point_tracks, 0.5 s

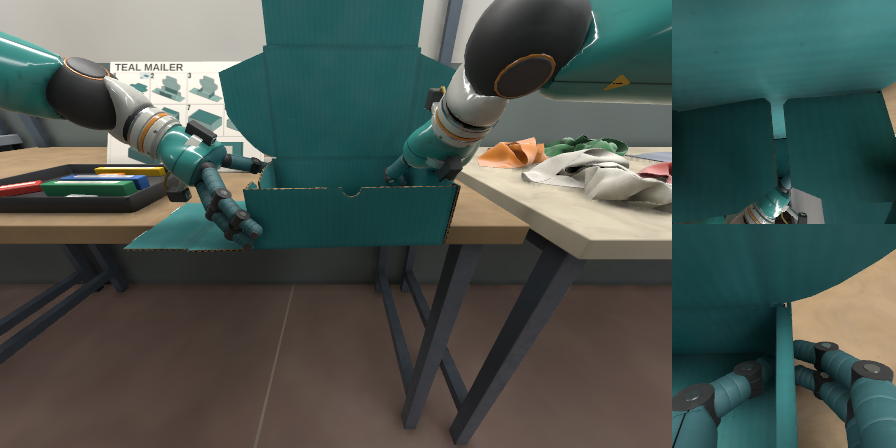R 130 -67 393, -3 29 96, 100 -4 5, 7, tips 0 -12 143, 12 12 145, -12 12 145. L -96 -36 340, 81 48 34, 1 -58 81, 126, tips 0 92 134, 12 -91 136, -12 -91 135. Base. Head 0 28. Camera 962, 0 -88 -47
0: (443.1, 141.0, 0.278)
1: (401.6, 185.1, 0.392)
2: (416.9, 184.5, 0.394)
3: (0.000, -0.012, 0.143)
4: (0.012, 0.012, 0.145)
5: (-0.012, 0.012, 0.145)
10: (190.2, 153.0, 0.299)
11: (281.2, 178.9, 0.399)
12: (257.8, 228.5, 0.280)
13: (0.000, 0.092, 0.134)
14: (0.012, -0.091, 0.136)
15: (-0.012, -0.091, 0.135)
base: (0.000, 0.000, 0.000)
head: (0.000, 0.490)

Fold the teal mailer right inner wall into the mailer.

0: (442.4, 139.5, 0.277)
1: (402.9, 184.2, 0.392)
2: (414.1, 183.8, 0.393)
3: (0.000, -0.003, 0.140)
4: (0.012, 0.001, 0.141)
5: (-0.012, 0.003, 0.142)
10: (190.6, 153.0, 0.299)
11: (281.5, 178.9, 0.399)
12: (258.1, 228.5, 0.281)
13: (0.000, 0.090, 0.136)
14: (0.012, -0.089, 0.136)
15: (-0.012, -0.090, 0.136)
